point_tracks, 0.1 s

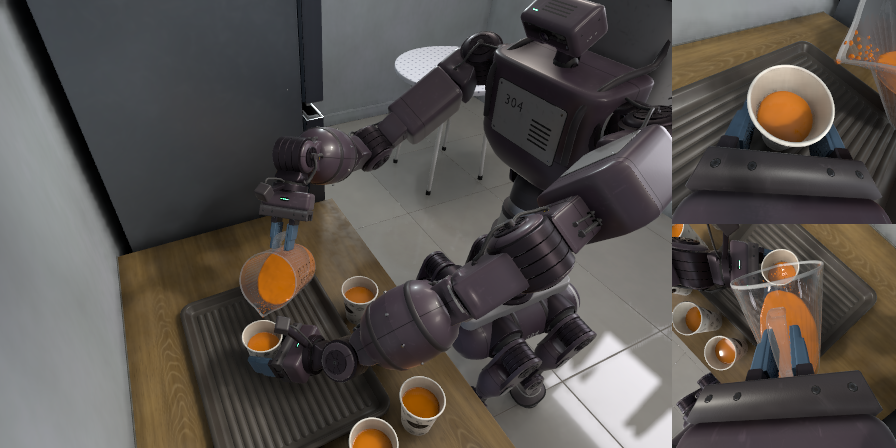R -105 37 849, -14 99 5, -98 -15 15, 17. L -134 241 835, -87 5 48, 36 -61 71, 62. Camera 777, 0 -76 -65
0: (289.9, 181.4, 0.843)
1: (290.5, 243.5, 0.847)
2: (272.6, 240.6, 0.852)
10: (318.9, 353.9, 0.777)
11: (275.4, 331.2, 0.864)
12: (255.4, 365.8, 0.805)

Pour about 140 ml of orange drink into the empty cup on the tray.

0: (290.2, 180.1, 0.842)
1: (286.7, 241.6, 0.847)
2: (277.0, 240.1, 0.850)
10: (319.2, 353.6, 0.776)
11: (275.6, 331.0, 0.863)
12: (255.7, 365.3, 0.805)
